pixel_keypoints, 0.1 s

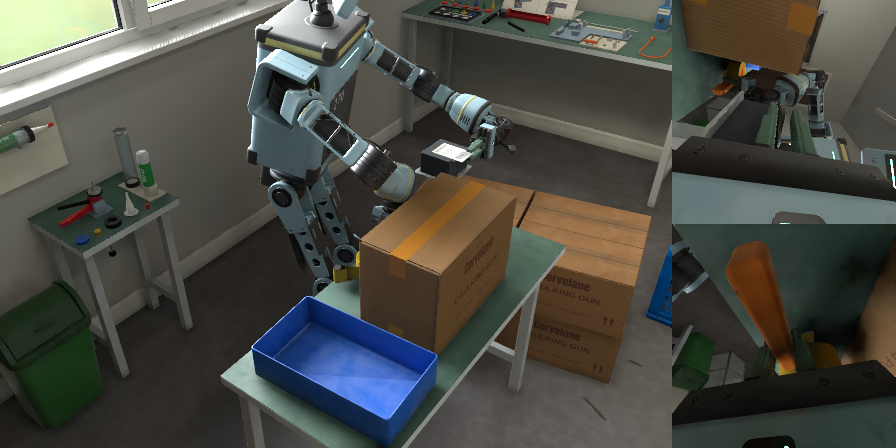R 150 74 2071, -21 94 26, 80 32 -51, 22. L 435 -228 2112, -63 46 -63, -3 -82 -57, 18. Base. Camera 1293, -3 -82 -57

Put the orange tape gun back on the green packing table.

R555487506536535509555547501 L650374500632390503632399498 B500500500
